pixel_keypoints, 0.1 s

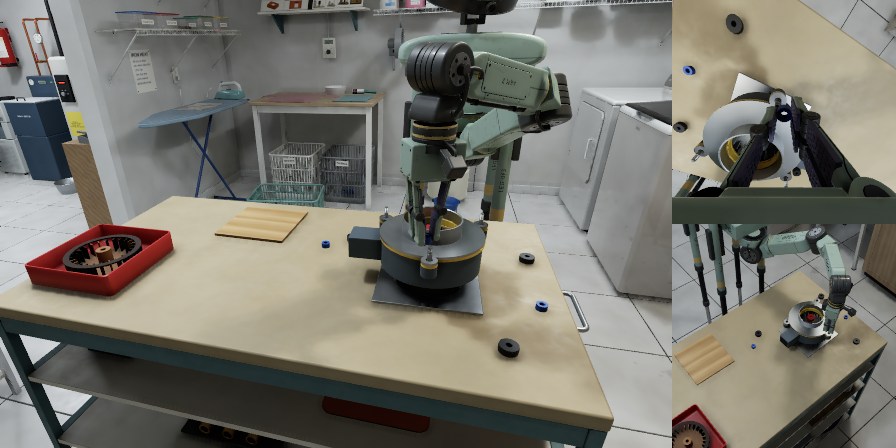R 147 9 652, 2 91 42, -98 10 -18, 17. Base. Camera 456, -3 -91 -42

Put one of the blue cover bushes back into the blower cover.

R598406504601509505586514504 B500500500
